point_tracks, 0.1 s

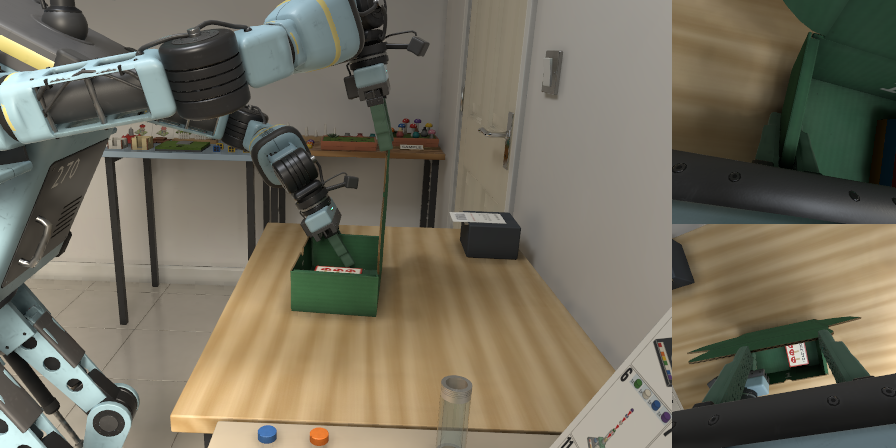R 83 -141 979, 23 94 25, -11 29 -95, 74. L 24 70 1195, 50 84 21, -9 29 -95, 10. Base. Camera 437, 2 -96 -29
0: (369.0, 65.3, 0.948)
1: (385.7, 134.0, 1.024)
2: (384.0, 142.5, 0.934)
10: (317.1, 207.6, 1.170)
11: (346.6, 260.3, 1.181)
12: (347.6, 255.2, 1.209)
base: (0.000, 0.000, 0.000)

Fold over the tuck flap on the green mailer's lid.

0: (366.2, 71.7, 0.951)
1: (383.1, 139.7, 1.027)
2: (381.2, 148.7, 0.937)
10: (316.4, 213.7, 1.172)
11: (346.9, 265.4, 1.184)
12: (347.7, 260.5, 1.211)
